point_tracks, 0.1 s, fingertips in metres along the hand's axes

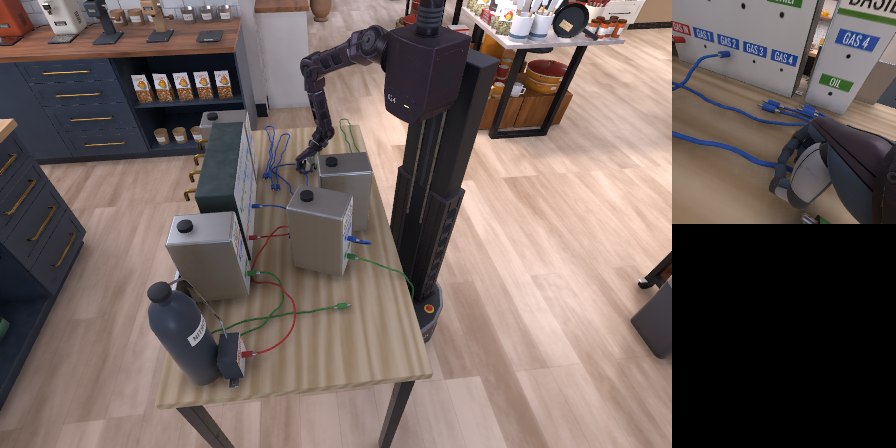R -134 -209 1550, 3 95 31, -100 6 -8, 0, tips 15 28 90, 17 41 92, 6 37 57, -9 35 51, -18 34 46. Base. Camera 1830, 0 -70 -71
0: (301.8, 145.0, 1.513)
1: (305.9, 173.6, 1.551)
2: (301.2, 173.8, 1.549)
3 thumb: (0.015, 0.028, 0.090)
4 index: (0.017, 0.041, 0.092)
5 middle: (0.006, 0.037, 0.057)
6 ring: (-0.009, 0.035, 0.051)
7 little: (-0.018, 0.034, 0.046)
base: (0.000, 0.000, 0.000)

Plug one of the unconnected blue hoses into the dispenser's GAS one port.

0: (301.0, 141.9, 1.530)
1: (304.8, 170.1, 1.571)
2: (300.2, 170.3, 1.570)
3 thumb: (0.015, 0.031, 0.089)
4 index: (0.017, 0.037, 0.089)
6 ring: (-0.009, 0.035, 0.050)
7 little: (-0.018, 0.034, 0.045)
